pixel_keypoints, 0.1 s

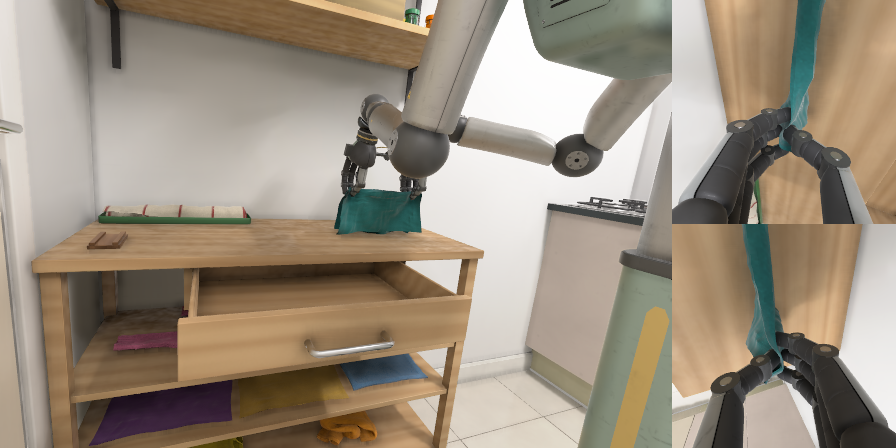R 236 -98 1052, -15 85 50, -31 -52 80, 0, tips 0 -12 144, 23 -4 145, 0 3 148, -23 -3 144. L 49 -100 979, -23 85 47, 29 52 -81, 0, tips 0 7 145, 23 1 145, 0 -9 148, -23 1 144. Base. Camera 1014, 8 -98 -19

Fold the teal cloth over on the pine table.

R590414471579469478576464478t500510496i500499499m500490496r500500500 L532407469521466477518461477t500488494i500503499m500511496r500500500 B500500500
